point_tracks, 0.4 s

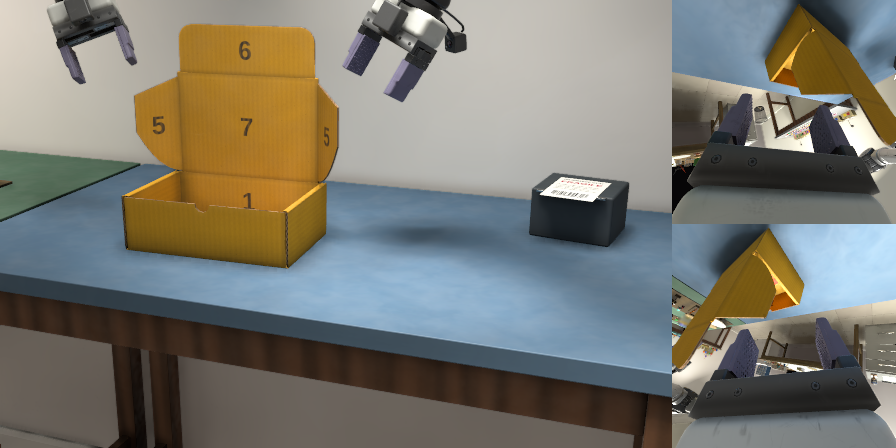R 54 -199 1189, -50 84 21, 65 52 -55, 72. L -349 -239 1318, 35 93 -7, 94 -35 2, 72. Base. Camera 413, 0 -95 -30
0: (421.2, -4.0, 1.164)
1: (352.7, 61.4, 1.214)
2: (399.0, 90.7, 1.164)
10: (75.3, -10.2, 1.326)
11: (130.9, 52.4, 1.319)
12: (73.2, 73.8, 1.317)
base: (0.000, 0.000, 0.000)

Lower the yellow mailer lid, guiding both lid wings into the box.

0: (431.7, 12.9, 1.178)
1: (357.7, 67.8, 1.231)
2: (391.3, 98.8, 1.169)
10: (72.8, 4.8, 1.346)
11: (134.9, 58.4, 1.337)
12: (78.2, 82.1, 1.315)
